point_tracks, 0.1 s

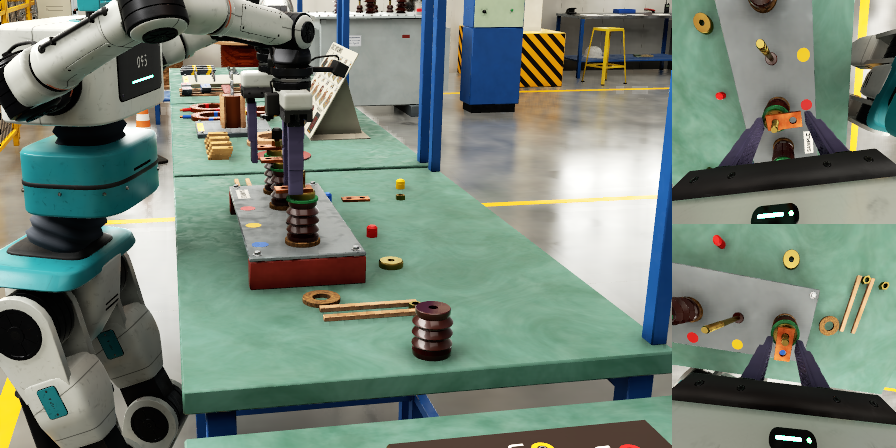R -74 -69 1520, 0 96 28, 21 28 -94, 42. L -118 -136 1745, 0 96 29, -98 6 -20, 76. Base. Camera 532, 0 -96 -28
0: (291.4, 113.9, 1.486)
1: (289.4, 178.9, 1.549)
2: (295.1, 187.3, 1.491)
10: (274.4, 93.8, 1.711)
11: (251.2, 155.4, 1.736)
12: (299.4, 153.3, 1.755)
base: (0.000, 0.000, 0.000)

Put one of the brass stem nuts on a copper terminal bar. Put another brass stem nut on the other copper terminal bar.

0: (291.3, 109.2, 1.483)
1: (289.3, 174.4, 1.547)
2: (295.1, 182.8, 1.489)
10: (274.8, 89.5, 1.711)
11: (251.6, 151.2, 1.735)
12: (299.8, 149.2, 1.755)
